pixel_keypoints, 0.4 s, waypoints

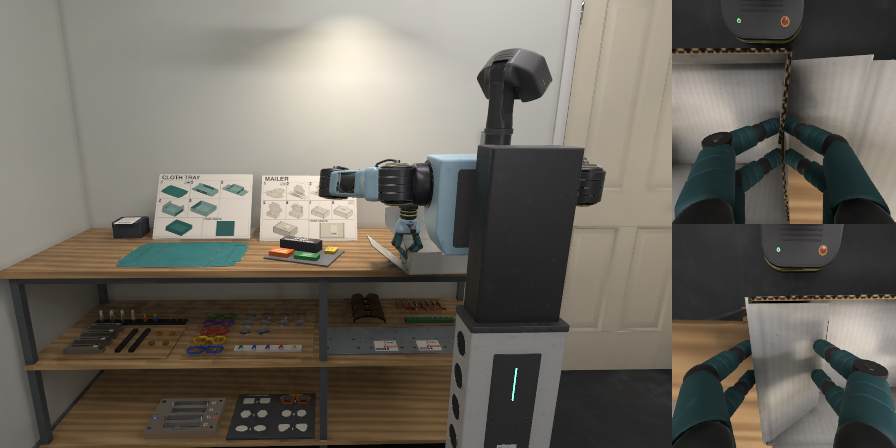R 460 99 1483, -1 97 24, -100 0 -6, 59, tips 19 -37 131, 19 38 131, -19 39 131, -19 -37 131. L 250 108 1483, -1 97 25, -100 0 -5, 0, tips 18 4 129, 19 -10 125, -19 -7 125, -19 7 124. Base. Camera 514, 1 -97 -25

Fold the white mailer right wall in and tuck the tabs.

R632493502638542502619542502t500509500i500500499m500501500r500509500 L570497502566546502571545502t500486492i500516491m500513493r500487493 B500500500
